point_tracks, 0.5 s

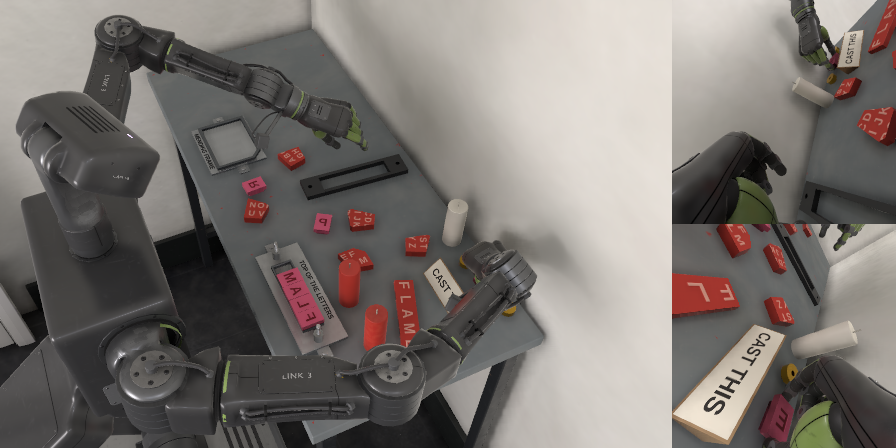R 288 115 1337, 32 50 80, -40 -70 60, 23, tips 15 20 124, 16 73 125, 6 44 71, -10 40 63, -21 40 56. L 29 -166 1463, 45 38 81, -84 -11 52, 33, tips 16 -13 124, 15 -80 125, 6 -43 74, -10 -40 66, -22 -39 60. Base. Camera 1116, 0 -65 -76
0: (474.8, 253.5, 1.241)
1: (490.4, 291.2, 1.324)
2: (478.5, 274.5, 1.350)
3: (0.015, 0.020, 0.124)
4: (0.016, 0.073, 0.125)
5: (0.006, 0.044, 0.071)
6: (-0.010, 0.040, 0.063)
7: (-0.021, 0.040, 0.056)
10: (322.3, 115.5, 1.366)
11: (338.0, 143.5, 1.477)
12: (359.7, 144.9, 1.449)
13: (0.016, -0.013, 0.124)
14: (0.015, -0.080, 0.125)
15: (0.006, -0.043, 0.074)
16: (-0.010, -0.040, 0.066)
17: (-0.022, -0.039, 0.060)
base: (0.000, 0.000, 0.000)

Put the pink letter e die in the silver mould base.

0: (475.8, 250.1, 1.233)
1: (489.3, 285.2, 1.321)
2: (481.5, 274.3, 1.338)
3: (0.017, 0.044, 0.118)
4: (0.018, 0.050, 0.119)
5: (0.006, 0.044, 0.065)
6: (-0.010, 0.041, 0.057)
7: (-0.021, 0.041, 0.052)
10: (322.2, 115.6, 1.366)
11: (337.8, 143.6, 1.477)
12: (359.6, 145.0, 1.449)
14: (0.015, -0.081, 0.125)
17: (-0.021, -0.039, 0.060)
